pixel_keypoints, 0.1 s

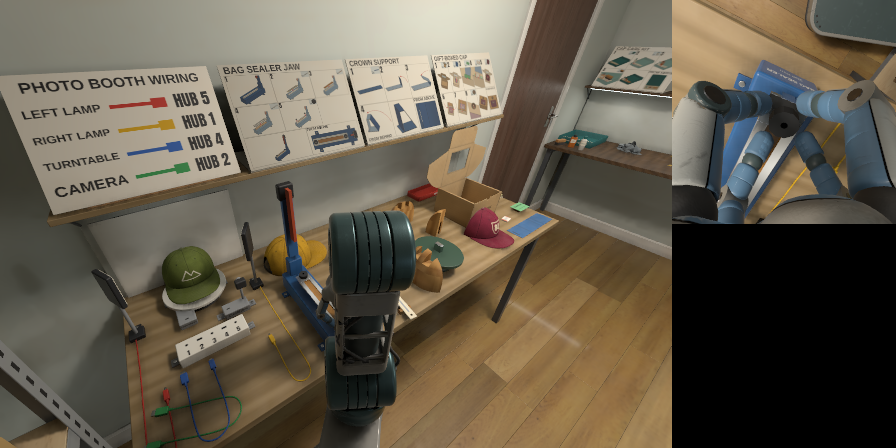R 19 258 776, -1 84 55, -97 14 -22, 38, tips 0 -28 158, 29 0 157, 0 29 157, -28 0 158. Base. Head -52 33. Camera 750, 0 -84 -55

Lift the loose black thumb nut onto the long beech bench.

R507593500514638499498644501t500505500i496500500m500495500r506500500 E500501
